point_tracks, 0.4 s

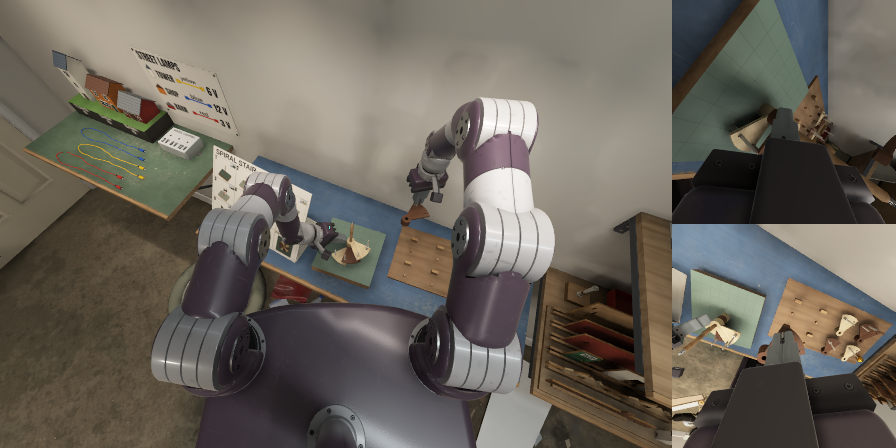R 252 -78 871, 0 49 87, 98 -17 9, 4. L 24 52 1015, 70 12 70, 63 -57 -53, 0. Base. Camera 1007, 0 -50 -87
0: (428.5, 172.3, 0.766)
1: (413.6, 198.1, 0.870)
2: (421.0, 196.9, 0.872)
10: (316.5, 234.3, 0.931)
11: (343.4, 235.9, 1.009)
12: (339.9, 239.0, 1.020)
base: (0.000, 0.000, 0.000)

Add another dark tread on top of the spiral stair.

0: (399.0, 168.6, 0.711)
1: (387.5, 195.0, 0.818)
2: (393.9, 197.8, 0.813)
10: (316.5, 234.5, 0.930)
11: (343.6, 236.1, 1.009)
12: (339.9, 239.2, 1.019)
